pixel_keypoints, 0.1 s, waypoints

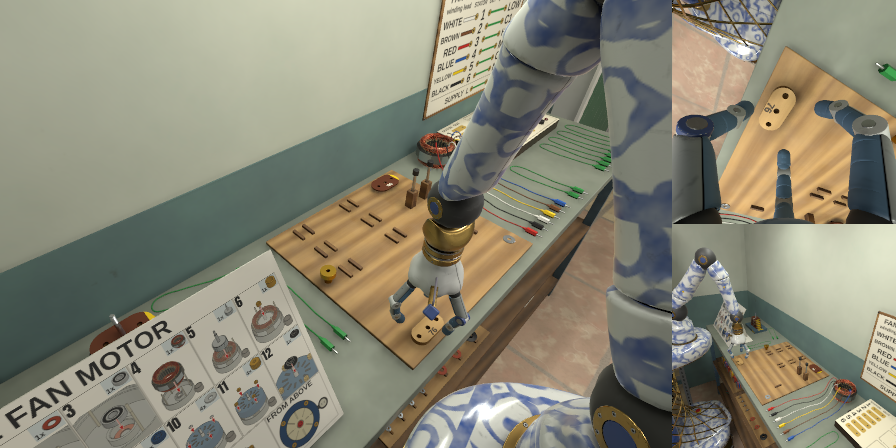R 162 158 688, -1 75 66, -68 -48 55, 78, tips 0 -46 147, 41 23 146, -41 23 146. Base. Camera 632, 0 -76 -65

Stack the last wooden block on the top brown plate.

R601570516609659518571615510t500505500i496498500m504498500 B500501499
